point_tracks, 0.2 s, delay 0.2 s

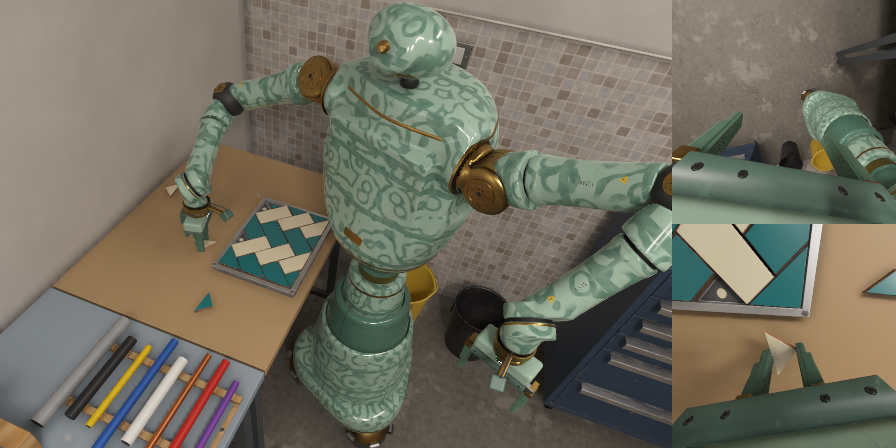R -372 51 1274, -10 72 69, -6 69 -72, 33. L 297 308 889, -9 72 69, -68 -55 48, 110. Base. Camera 1808, 8 -72 -69
0: (197.0, 209.4, 1.191)
1: (204.3, 234.5, 1.293)
2: (199.1, 248.0, 1.255)
10: (509.2, 348.9, 0.806)
11: (460.3, 358.3, 0.920)
12: (516.8, 406.1, 0.857)
base: (0.000, 0.000, 0.000)

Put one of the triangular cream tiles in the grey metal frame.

0: (218.7, 203.0, 1.216)
1: (219.0, 229.9, 1.311)
2: (225.2, 239.2, 1.287)
10: (509.2, 349.0, 0.805)
11: (460.3, 358.3, 0.920)
12: (516.8, 406.1, 0.857)
base: (0.000, 0.000, 0.001)
